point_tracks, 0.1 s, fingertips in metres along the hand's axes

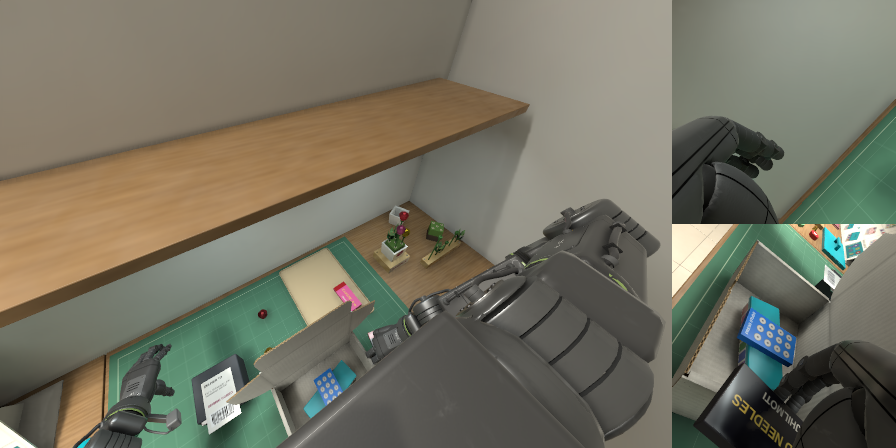R 128 341 588, 5 64 77, -96 25 -14, 45, tips 13 8 105, 20 65 105, 6 66 106, -9 35 47, -18 35 42. L -401 348 534, -13 41 90, 37 86 -34, 81, tips 13 10 103, 18 -89 104, 3 -89 105, -11 -90 102, -24 -88 86. Base. Head -33 47. Camera 801, 0 -68 -73
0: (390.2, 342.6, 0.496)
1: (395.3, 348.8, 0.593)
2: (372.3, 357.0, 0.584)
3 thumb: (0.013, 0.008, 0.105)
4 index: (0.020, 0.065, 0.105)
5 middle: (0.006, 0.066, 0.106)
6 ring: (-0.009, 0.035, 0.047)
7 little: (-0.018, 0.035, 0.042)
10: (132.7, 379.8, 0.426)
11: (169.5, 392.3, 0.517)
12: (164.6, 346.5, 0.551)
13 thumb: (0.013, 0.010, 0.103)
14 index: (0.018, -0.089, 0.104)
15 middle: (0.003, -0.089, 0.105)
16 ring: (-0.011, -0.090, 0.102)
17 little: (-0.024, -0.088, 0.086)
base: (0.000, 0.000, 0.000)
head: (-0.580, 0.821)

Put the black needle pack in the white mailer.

0: (367.6, 360.1, 0.480)
1: (370.5, 362.8, 0.579)
2: (353.1, 372.1, 0.566)
3 thumb: (0.014, 0.020, 0.104)
4 index: (0.019, 0.059, 0.105)
5 middle: (0.005, 0.059, 0.104)
10: (132.7, 379.9, 0.426)
11: (169.5, 392.3, 0.517)
12: (164.5, 346.5, 0.551)
head: (-0.578, 0.820)
